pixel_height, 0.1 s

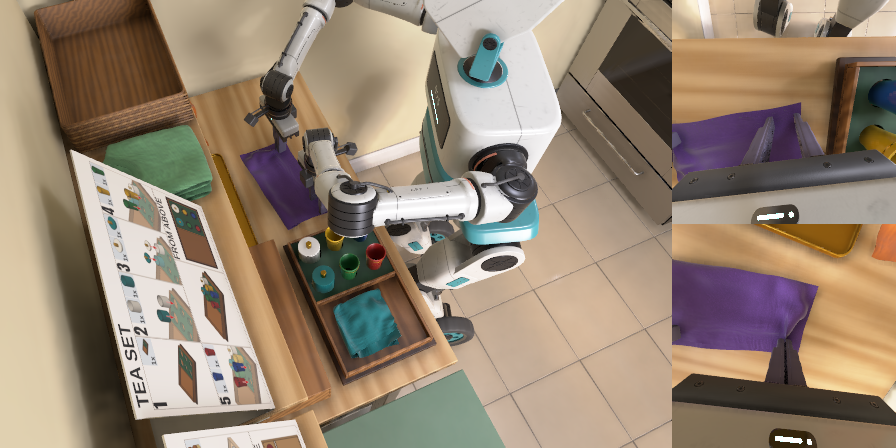R -126 1207 932, -4 100 7, -53 -8 85, 2. L -16 1216 755, 0 100 1, 52 1 -85, 37. Base. Camera 1230, 2 87 49, 100 -3 0

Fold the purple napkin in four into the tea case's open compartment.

R279145025500500500498 L318202012500500500501 B500500500
